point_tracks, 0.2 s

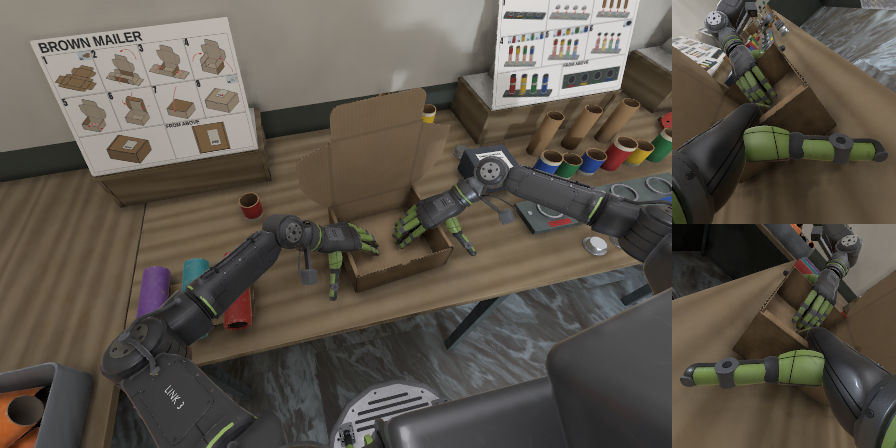R 223 37 805, -12 61 78, -94 18 -28, 96, tips 106 -16 70, 22 113 121, 4 117 123, -13 115 119, -30 107 100. L 34 89 775, 18 52 84, -93 35 -2, 96, tips 107 16 70, 22 -114 121, 4 -116 124, -13 -115 119, -30 -109 99. Base. Camera 686, -3 -59 -81
0: (440.7, 207.0, 0.711)
1: (442.1, 233.3, 0.821)
2: (402.6, 242.0, 0.789)
3: (0.106, -0.016, 0.070)
4: (0.022, 0.113, 0.121)
5: (0.004, 0.117, 0.123)
6: (-0.013, 0.115, 0.119)
7: (-0.030, 0.107, 0.100)
10: (341.0, 235.7, 0.674)
11: (326.7, 268.0, 0.773)
12: (370.9, 251.0, 0.776)
13: (0.107, 0.016, 0.070)
14: (0.022, -0.114, 0.121)
15: (0.004, -0.116, 0.124)
16: (-0.013, -0.115, 0.119)
17: (-0.030, -0.109, 0.099)
base: (0.000, 0.000, 0.000)

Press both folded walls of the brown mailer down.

0: (440.0, 208.8, 0.717)
1: (442.0, 235.3, 0.826)
2: (402.7, 244.0, 0.794)
4: (0.022, 0.114, 0.121)
5: (0.004, 0.116, 0.124)
7: (-0.030, 0.109, 0.099)
10: (340.7, 238.7, 0.683)
11: (326.6, 271.4, 0.780)
12: (370.4, 254.6, 0.783)
14: (0.022, -0.115, 0.121)
16: (-0.013, -0.114, 0.119)
